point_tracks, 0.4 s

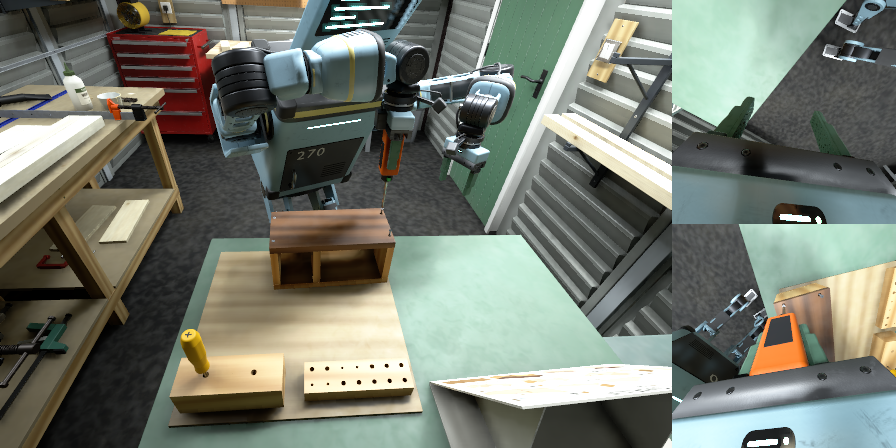R 127 -154 750, -4 78 63, 7 63 -77, 42. L 340 -116 910, -4 78 63, -51 -56 66, 80. Base. Camera 1461, 4 -78 -63
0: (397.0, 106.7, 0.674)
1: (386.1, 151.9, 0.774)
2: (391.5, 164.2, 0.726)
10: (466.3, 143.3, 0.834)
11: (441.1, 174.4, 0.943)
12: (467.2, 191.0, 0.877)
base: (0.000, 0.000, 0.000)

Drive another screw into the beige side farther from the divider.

0: (396.6, 111.1, 0.680)
1: (386.1, 156.3, 0.776)
2: (390.6, 166.8, 0.736)
10: (466.4, 143.4, 0.835)
11: (441.1, 174.5, 0.943)
12: (467.2, 191.1, 0.877)
